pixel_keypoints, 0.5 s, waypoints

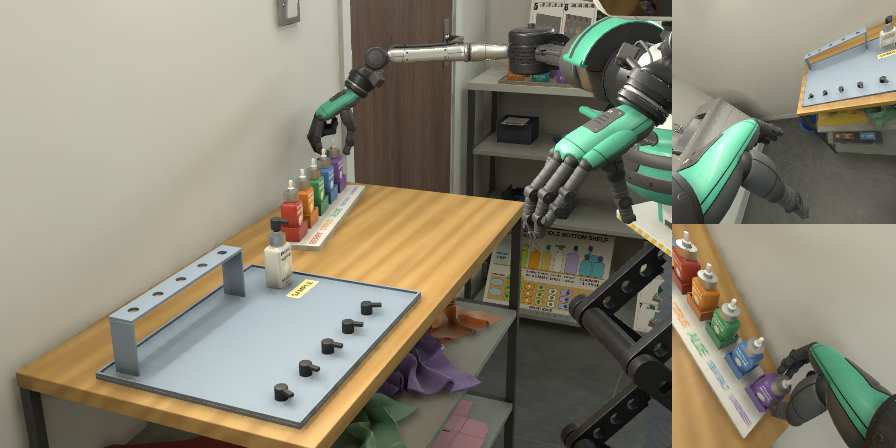R -4 -164 1995, 4 94 35, -99 9 -12, 38, tips 15 20 124, 24 73 126, 6 73 126, -10 40 65, -21 39 58. L 284 -7 1042, 3 94 34, 99 -8 14, 96, tips 15 12 123, 21 -106 124, 4 -106 125, -13 -107 122, -28 -104 102. Base. Camera 636, -3 -94 -34

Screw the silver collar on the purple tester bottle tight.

R494309500506383509487393491t500500500i500500500m500500500r500500500l500500501 L748339500 B500500500
